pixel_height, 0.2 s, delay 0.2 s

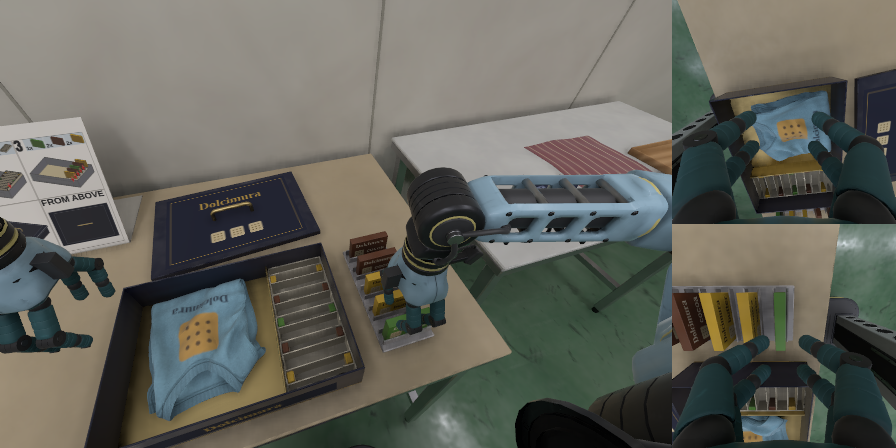R 115 427 221, 0 100 0, 30 0 -96, 29, tips 18 -23 132, 19 23 131, -19 22 131, -19 -23 131. L -348 363 176, 1 100 1, -14 -1 99, 57, tips 18 36 131, 19 -37 131, -19 -36 131, -19 36 131. Base. Head -17 46. Camera 555, 0 72 69, 100 0 0

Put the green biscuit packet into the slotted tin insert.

R404308126500500500501t500500500i500500500m500500500r500500500 L073315191500500501503t500501500i500499500m500498500r500502500 B500500500
